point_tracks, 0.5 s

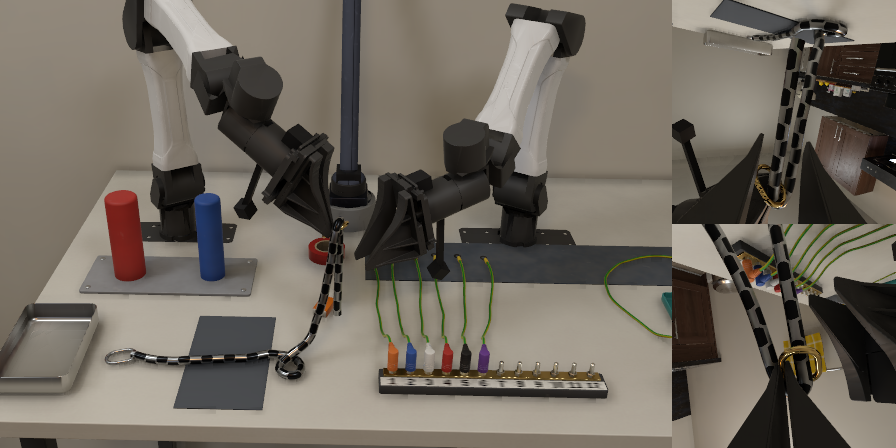R -14 7 1092, 75 66 -11, 48 -42 77, 4. L 44 49 1143, -89 38 -26, 42 40 -81, 31. Camera 710, 1 -88 -48
0: (258.4, 169.9, 1.105)
1: (319.9, 231.7, 1.083)
2: (328.6, 224.2, 1.102)
10: (439.2, 224.9, 1.175)
11: (374.8, 265.8, 1.122)
12: (358.5, 249.9, 1.164)

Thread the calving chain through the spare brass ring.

0: (258.3, 169.9, 1.105)
1: (320.6, 231.1, 1.085)
2: (327.9, 224.8, 1.100)
10: (428.6, 234.7, 1.175)
11: (363.1, 275.7, 1.125)
12: (348.2, 260.1, 1.164)
